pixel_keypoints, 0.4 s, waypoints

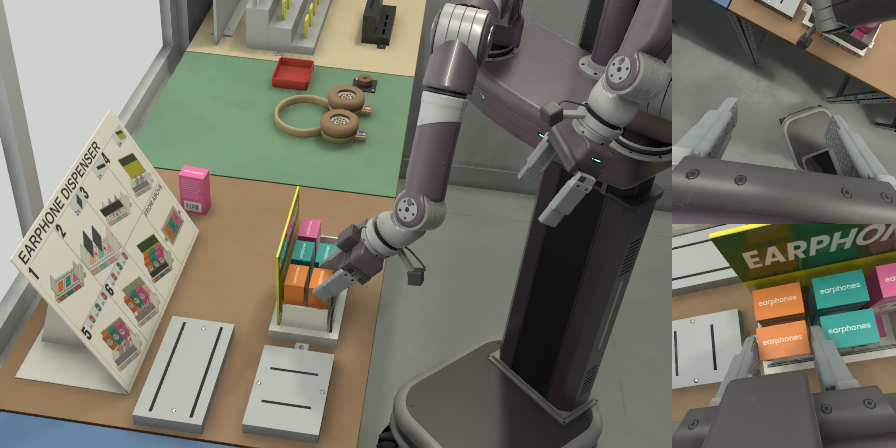R -16 94 1511, -66 52 54, 15 -62 77, 56. L 305 -43 1340, -47 72 51, -14 -63 76, 94. Base. Camera 1958, 5 -78 -63

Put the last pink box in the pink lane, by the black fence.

R549489487498570485502526486 L750364500690423500713492500 B500500500
